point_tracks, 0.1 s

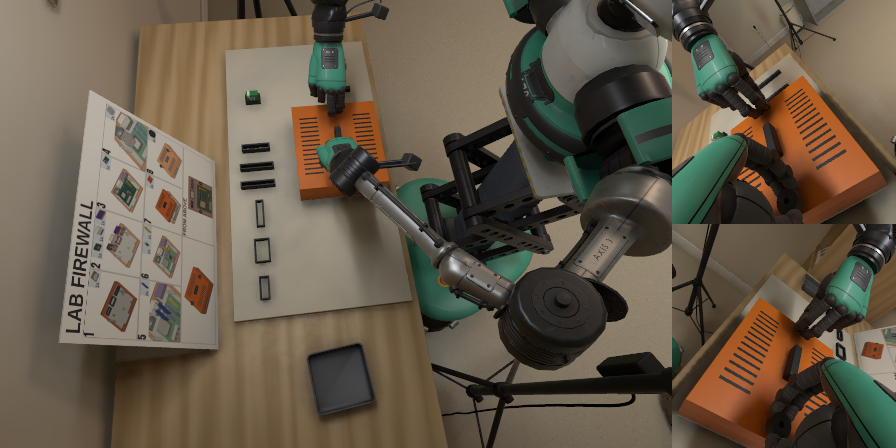R -4 -269 934, -4 38 92, 2 92 -38, 17, tips 15 29 124, 24 61 125, 6 62 125, -10 43 56, -22 42 51. L 19 -101 864, -3 39 92, 17 91 -38, 17, tips 15 -30 123, 24 -60 125, 7 -63 126, -10 -42 56, -22 -41 51. Base. Camera 850, 4 -38 -92
0: (335.6, 62.5, 0.823)
1: (333.1, 95.4, 0.941)
2: (333.5, 109.1, 0.927)
3: (0.015, 0.029, 0.124)
4: (0.024, 0.061, 0.125)
5: (0.006, 0.062, 0.125)
6: (-0.010, 0.043, 0.056)
7: (-0.022, 0.042, 0.051)
10: (347.7, 141.0, 0.754)
11: (346.0, 181.9, 0.857)
12: (342.7, 166.5, 0.871)
13: (0.015, -0.030, 0.123)
14: (0.024, -0.060, 0.125)
15: (0.007, -0.063, 0.126)
16: (-0.010, -0.042, 0.056)
17: (-0.022, -0.041, 0.051)
base: (0.000, 0.000, 0.000)

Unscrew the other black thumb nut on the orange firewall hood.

0: (335.5, 62.6, 0.823)
1: (331.5, 98.5, 0.938)
2: (335.0, 106.2, 0.930)
3: (0.016, 0.044, 0.120)
4: (0.022, 0.054, 0.123)
5: (0.006, 0.055, 0.122)
7: (-0.021, 0.041, 0.051)
10: (347.5, 141.9, 0.752)
11: (346.8, 178.8, 0.859)
12: (341.6, 170.6, 0.866)
13: (0.017, -0.043, 0.120)
14: (0.023, -0.053, 0.122)
15: (0.006, -0.052, 0.121)
16: (-0.010, -0.043, 0.056)
17: (-0.021, -0.041, 0.052)
